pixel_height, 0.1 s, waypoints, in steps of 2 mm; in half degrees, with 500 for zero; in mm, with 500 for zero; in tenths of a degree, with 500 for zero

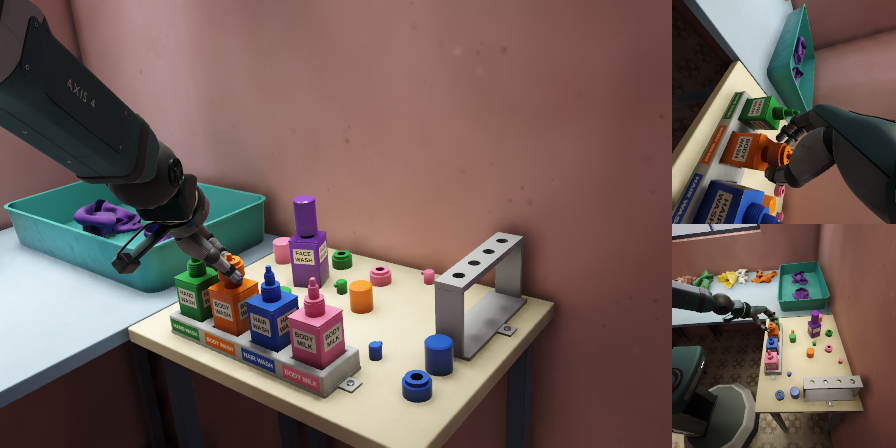R -176 350 781, 49 84 24, -44 0 90, 39, tips 15 20 124, 24 75 126, 7 74 125. Base. Camera 1269, -3 35 93, 100 7 0

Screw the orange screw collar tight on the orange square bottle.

R226267460500501500493t500505500i500493500m500495500 B500500500
